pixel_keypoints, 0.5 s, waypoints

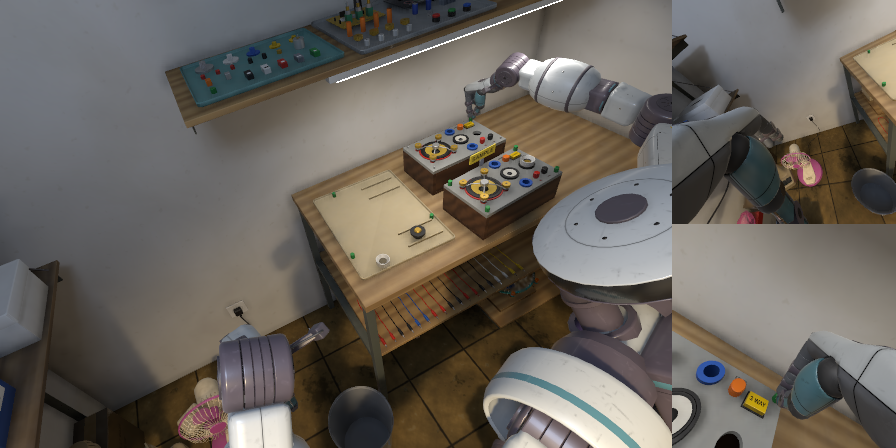R 530 -429 1480, 10 64 76, -45 -65 61, 0, tips 20 51 152, 25 64 155, 8 56 78. L -128 274 693, 16 70 69, 69 43 -59, 119, tips 21 14 152, 30 -130 154, 6 -130 154. Base. Camera 944, -16 -71 -69

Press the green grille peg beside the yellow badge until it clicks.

R638296513636341509630336514t504526488i506471486m500500500 L408671503453759503409685503 B500500500
